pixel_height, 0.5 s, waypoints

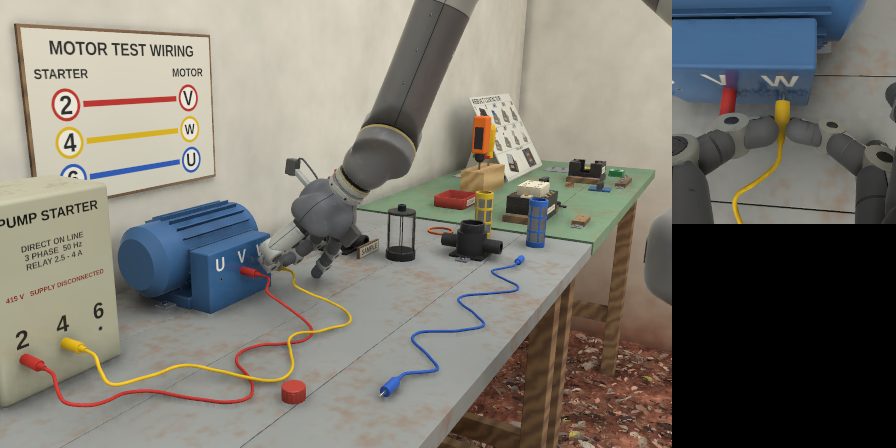R -92 320 982, -60 75 27, 52 11 85, 5, tips 0 -16 158, 30 95 176, 0 11 162, -30 94 176. Base. Camera 372, 0 25 97, 100 -1 0

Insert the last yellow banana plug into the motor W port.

R274262052500500500495t500524483i500499500m500463467r500501500 B500500500
